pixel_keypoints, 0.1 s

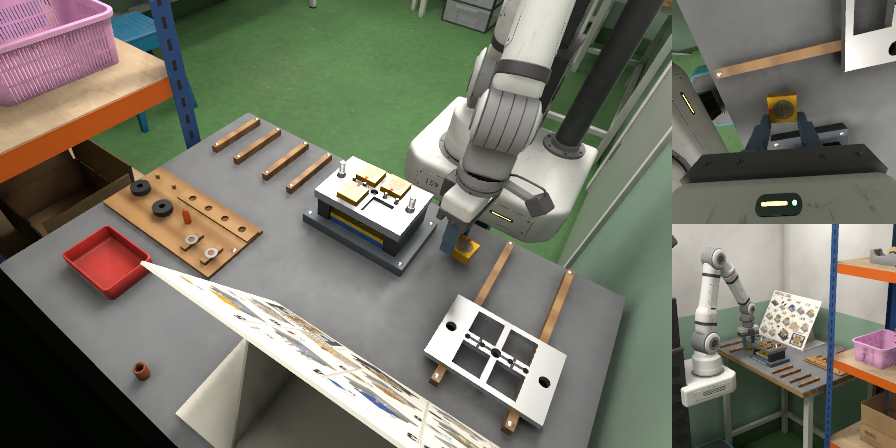R 195 23 678, -6 67 74, -67 52 -53, 38. Camera 545, 6 -67 -74

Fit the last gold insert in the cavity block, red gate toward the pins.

R650398441632479446617502451
